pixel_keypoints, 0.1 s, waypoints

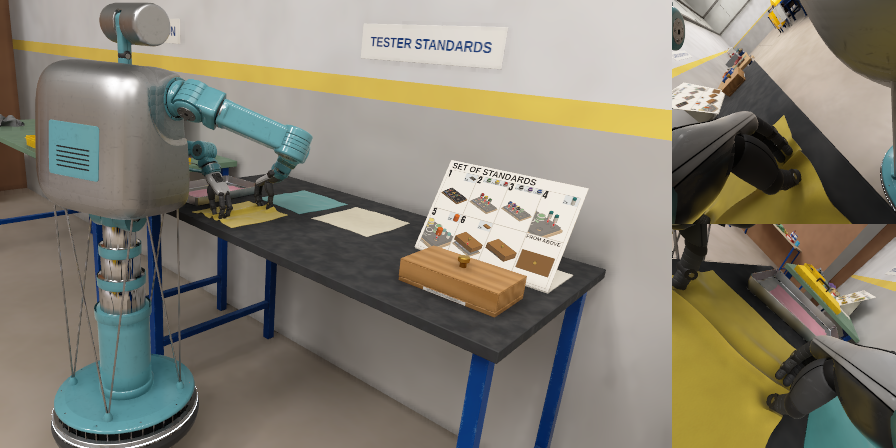R -261 -69 1925, -7 95 30, -74 -25 62, 24, tips 15 27 124, 21 66 126, 4 66 125. L -395 -34 1780, -7 95 30, -74 -25 62, 22, tips 15 -28 124, 21 -66 125, 4 -65 125. Base. Camera 548, 8 -95 -30

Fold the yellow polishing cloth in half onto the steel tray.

R429422500431472502425469499t500505500i500494500m500495500 L383432501380482498385486502t500496500i500505500m500505500 B500500500
